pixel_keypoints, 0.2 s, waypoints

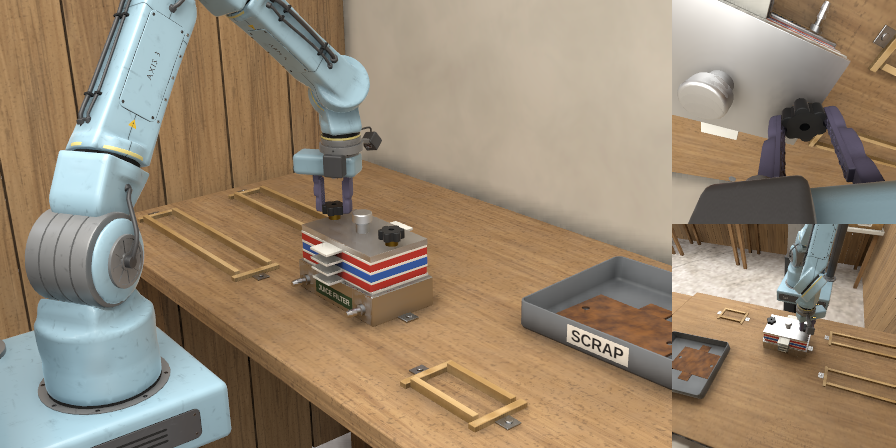R 13 -31 1510, 5 94 35, -93 -8 35, 35. Base. Camera 634, -5 -94 -35

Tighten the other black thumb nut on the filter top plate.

R503362500513470504501468496 B500500500
